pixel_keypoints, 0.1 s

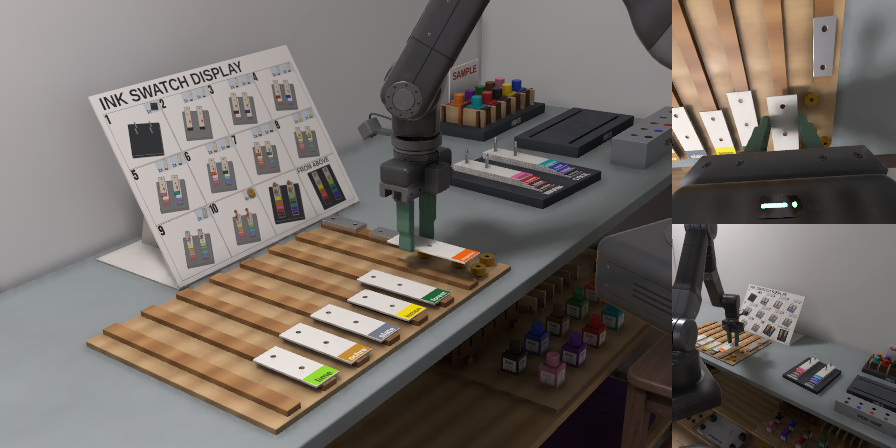R 115 18 1295, 4 93 37, 63 -31 71, 39. Base. Camera 566, -4 -93 -37

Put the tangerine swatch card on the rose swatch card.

R584359513575487515595472509 B500500500
